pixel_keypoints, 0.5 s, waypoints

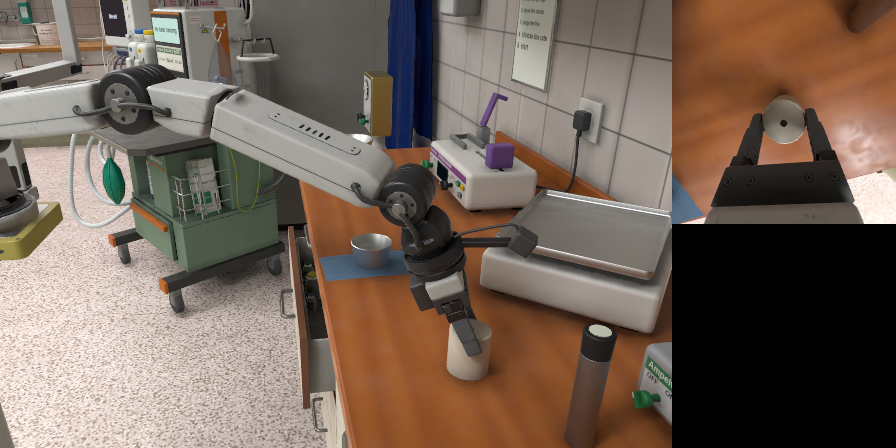R 161 129 661, 43 85 30, -15 39 -91, 47. Camera 1337, -2 -92 -39

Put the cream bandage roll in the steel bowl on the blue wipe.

R593502491630611487634650496
